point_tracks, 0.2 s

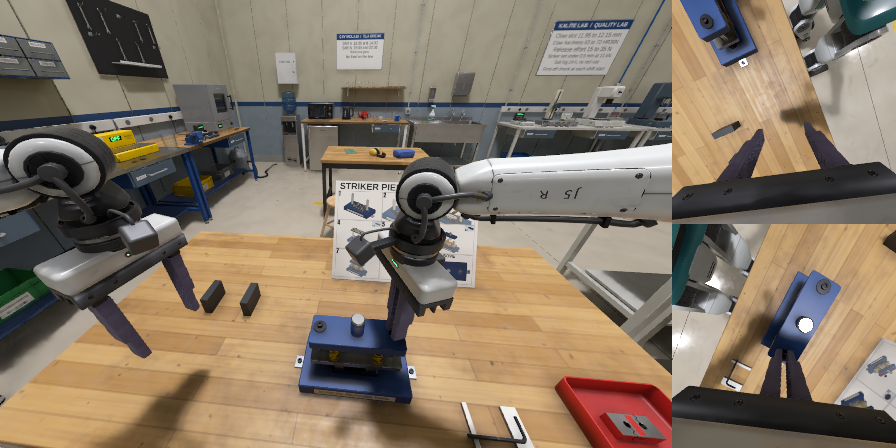R 105 181 391, 0 86 51, -26 -49 83, 8. L -269 159 358, 0 86 51, -34 48 -81, 74. Base. Camera 499, 0 -86 -51
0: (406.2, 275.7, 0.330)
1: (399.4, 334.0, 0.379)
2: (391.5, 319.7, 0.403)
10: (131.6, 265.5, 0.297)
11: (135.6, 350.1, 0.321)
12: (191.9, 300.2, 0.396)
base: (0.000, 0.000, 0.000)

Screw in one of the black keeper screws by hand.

0: (406.0, 275.3, 0.331)
1: (406.2, 334.6, 0.379)
2: (385.0, 318.2, 0.406)
10: (132.0, 265.7, 0.297)
11: (136.0, 350.2, 0.321)
12: (192.1, 300.4, 0.396)
